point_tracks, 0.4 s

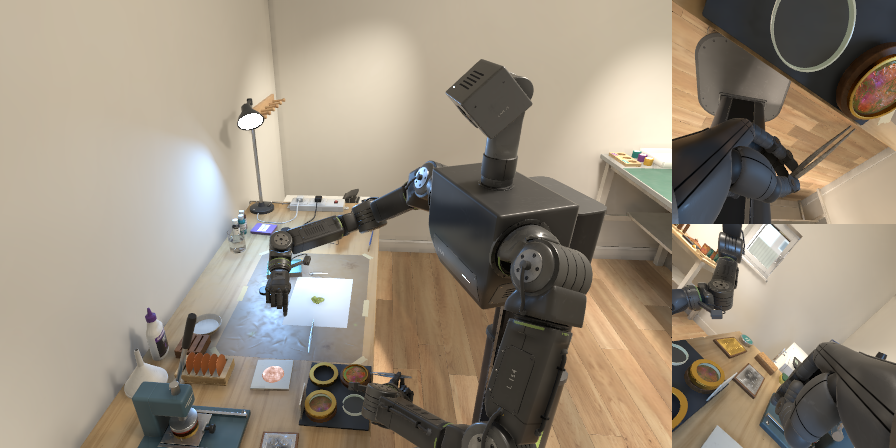R -141 242 1158, 4 100 3, 2 3 -100, 0, tips 18 37 68, 15 39 104, 5 37 62, -8 34 56, -19 32 50. L 166 408 1119, 35 -42 84, -21 -91 -36, 3, tips 12 -32 105, 20 -48 106, 6 -47 105, -8 -34 53, -18 -33 48. Base. Camera 1693, -3 -89 -46
0: (281.4, 267.9, 1.154)
1: (283.8, 310.6, 1.168)
2: (283.1, 312.4, 1.148)
3: (0.018, 0.037, 0.068)
4: (0.015, 0.039, 0.104)
5: (0.005, 0.037, 0.062)
6: (-0.008, 0.034, 0.056)
7: (-0.019, 0.032, 0.050)
10: (386.4, 413.6, 1.019)
11: (397.2, 374.1, 1.115)
12: (398.6, 380.9, 1.124)
13: (0.012, -0.032, 0.105)
14: (0.020, -0.048, 0.106)
15: (0.006, -0.047, 0.105)
16: (-0.008, -0.034, 0.053)
17: (-0.018, -0.033, 0.048)
base: (0.000, 0.000, 0.000)

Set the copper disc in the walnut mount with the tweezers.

0: (281.4, 267.9, 1.154)
1: (283.7, 310.6, 1.168)
2: (283.0, 312.4, 1.148)
3: (0.018, 0.037, 0.074)
4: (0.014, 0.047, 0.106)
5: (0.005, 0.037, 0.065)
7: (-0.018, 0.032, 0.050)
10: (387.0, 413.8, 1.018)
11: (397.9, 374.7, 1.115)
12: (399.1, 380.5, 1.122)
13: (0.012, -0.034, 0.105)
14: (0.020, -0.046, 0.105)
15: (0.005, -0.045, 0.105)
17: (-0.018, -0.033, 0.047)
